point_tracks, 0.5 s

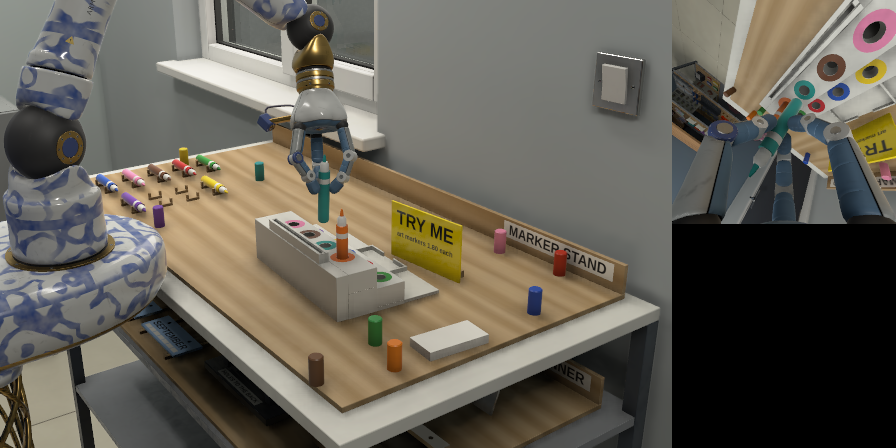R -18 -58 1317, 9 99 -10, 78 -1 63, 15, tips 0 -18 145, 12 7 145, -12 7 145. Base. Camera 612, -2 -93 -37
0: (316.6, 108.9, 1.329)
1: (314.5, 184.8, 1.306)
2: (332.2, 185.3, 1.328)
3: (0.000, -0.018, 0.145)
4: (0.012, 0.007, 0.145)
5: (-0.012, 0.007, 0.145)
base: (0.000, 0.000, 0.000)

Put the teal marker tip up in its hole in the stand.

0: (316.7, 132.8, 1.350)
1: (319.7, 207.0, 1.325)
2: (329.8, 207.3, 1.338)
3: (-0.001, -0.010, 0.142)
5: (-0.007, -0.002, 0.141)
